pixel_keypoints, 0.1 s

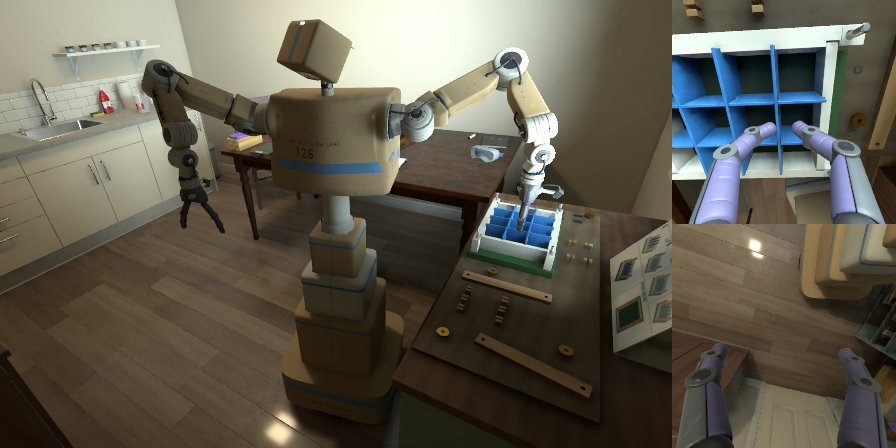R -439 10 1180, 6 87 50, 95 10 -29, 126, tips 0 -74 146, 0 74 147. L 582 0 1130, 6 86 51, -53 46 -71, 18, tips 0 18 146, 0 -17 147. Base. Camera 713, -6 -87 -49

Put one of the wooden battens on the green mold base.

R357454500 L688462491679519488681507494t500500500i500500500 B500500500
